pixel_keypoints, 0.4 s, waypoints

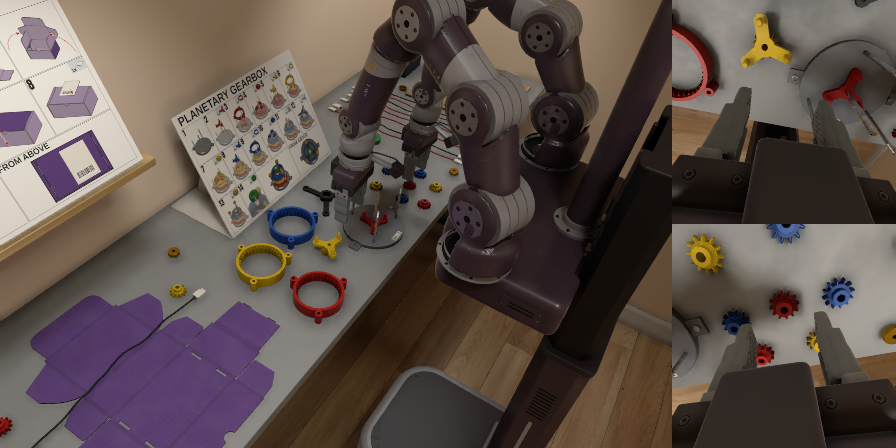R 201 -139 1493, -7 74 67, 58 -51 63, 56. L 29 -36 1259, -7 73 68, 50 -57 65, 60. Base. Camera 948, 7 -74 -67

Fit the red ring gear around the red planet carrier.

R585358500570428500584407500 L494480458501529460480562459 B500500500
